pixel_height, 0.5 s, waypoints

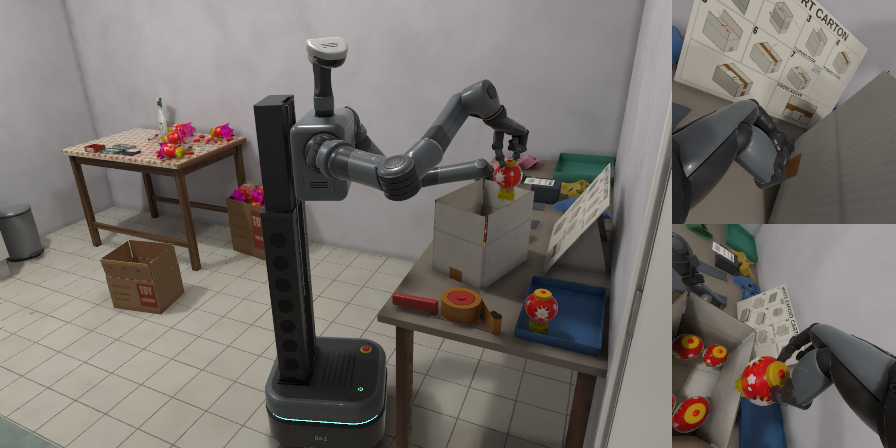R 478 435 1381, 8 98 -15, 92 -2 40, 22, tips 16 18 123, 26 69 125, 6 44 64, -14 43 56. L 567 725 1609, -33 43 -84, -94 -23 25, 0, tips 23 -44 81, 24 -47 124, 6 -44 75, -13 -41 67. Base. Camera 820, -2 40 91, 100 5 0

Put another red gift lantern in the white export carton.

R496173325500477500485t505529493i498473490m500500500r500500500 L507219095t500499500i500501500m500500500r500500501 B500500500
